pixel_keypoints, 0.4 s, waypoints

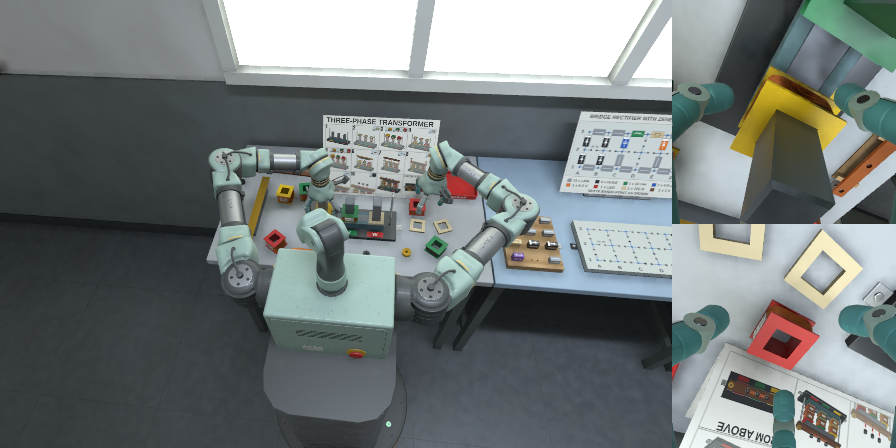R 321 -80 1385, -2 53 85, -100 -8 2, 83, tips 0 -49 147, 43 25 146, -43 25 147. L -44 -53 1397, 4 58 81, 80 47 -38, 77, tips 0 46 147, 40 -23 147, -41 -23 146. Base. Camera 1175, -3 -59 -81

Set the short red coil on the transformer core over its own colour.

R590428498595455506572466489t500502500i499499500m502499500 L481418446495463451474445449t500500500i500500500m501501500 B500500500
